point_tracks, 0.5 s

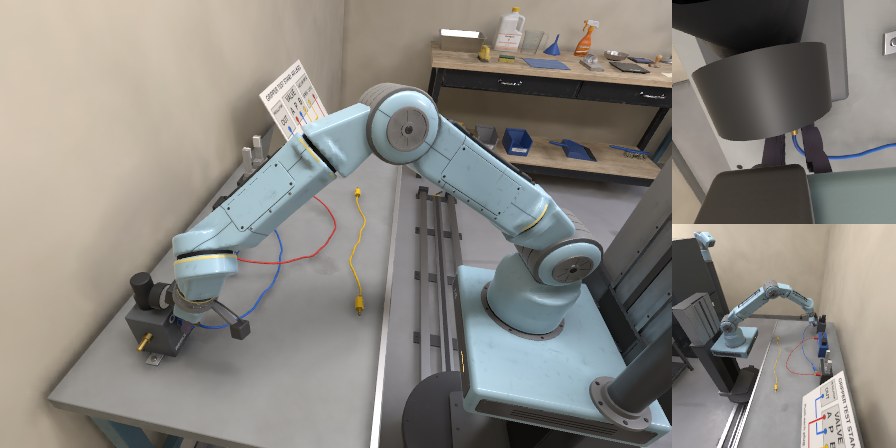R -262 177 633, -39 68 62, 20 -59 78, 15. Camera 608, 4 -79 -62
0: (197.5, 284.0, 0.559)
1: (182.2, 331.0, 0.620)
2: (192.7, 314.8, 0.647)

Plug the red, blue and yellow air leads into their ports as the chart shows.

0: (199.4, 284.1, 0.561)
1: (185.7, 327.1, 0.627)
2: (191.5, 318.0, 0.643)
